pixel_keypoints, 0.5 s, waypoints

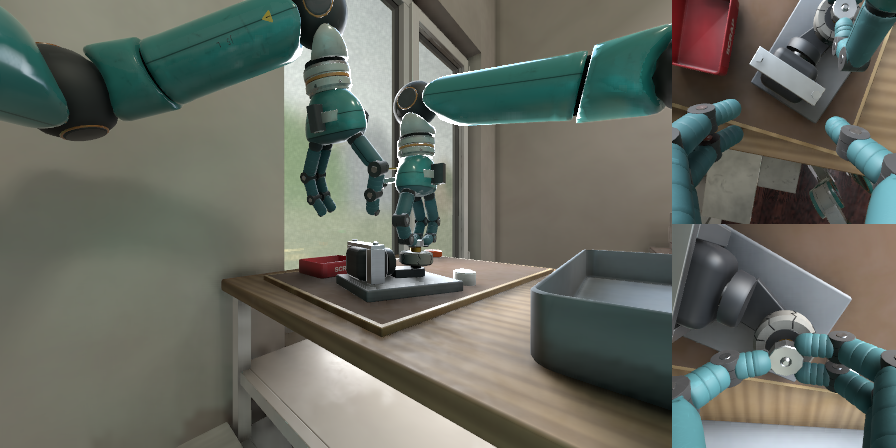R 132 39 424, 0 100 0, 63 0 77, 15, tips 0 -17 128, 12 15 130, -12 15 130. L 16 -29 371, 16 95 26, 77 5 -64, 66, tips 0 42 146, 12 -41 147, -12 -41 146. Base. Head 8 0. Camera 113, 0 -100 0

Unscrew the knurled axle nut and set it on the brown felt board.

R577424501582533511574531490t500507497i500493497m500494498 L496338500536469495487469503t500500500i500500500m500500500 B500500500
